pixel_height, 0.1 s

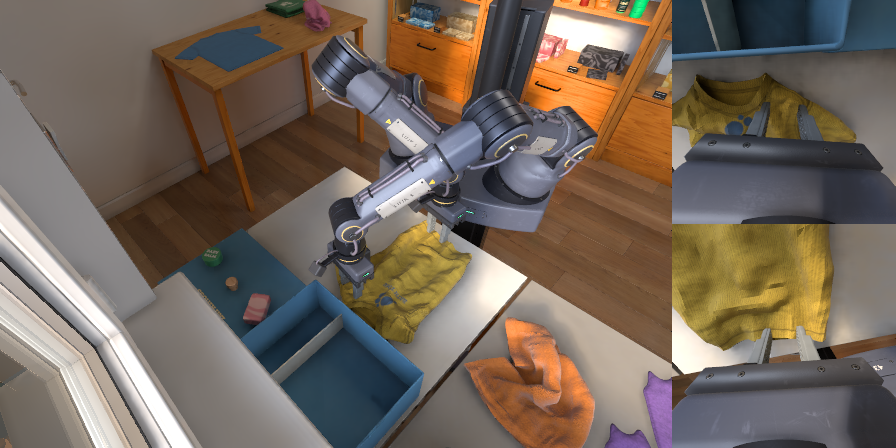R 217 782 699, 0 100 0, -57 0 82, 35. L -10 782 541, 0 100 0, -58 0 82, 39. Base. Camera 814, -4 72 69, 100 6 0

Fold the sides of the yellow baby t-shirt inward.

R436232030 L351286030
